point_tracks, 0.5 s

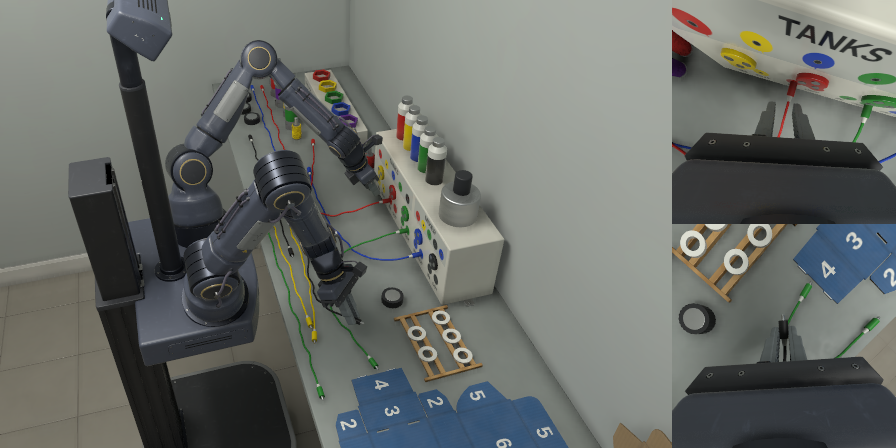R 40 226 1616, 36 83 41, -43 54 -72, 12. L 111 -105 1978, 40 54 74, 46 58 -67, 24. Base. Camera 1301, 0 -76 -65
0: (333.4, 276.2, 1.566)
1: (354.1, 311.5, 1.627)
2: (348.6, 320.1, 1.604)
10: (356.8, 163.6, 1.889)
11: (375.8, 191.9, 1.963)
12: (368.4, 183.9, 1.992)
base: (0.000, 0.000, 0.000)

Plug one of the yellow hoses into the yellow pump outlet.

0: (363.2, 246.1, 1.579)
1: (383.9, 277.9, 1.649)
2: (383.3, 283.5, 1.634)
10: (354.5, 155.2, 1.919)
11: (370.5, 178.9, 2.010)
12: (359.9, 173.7, 2.030)
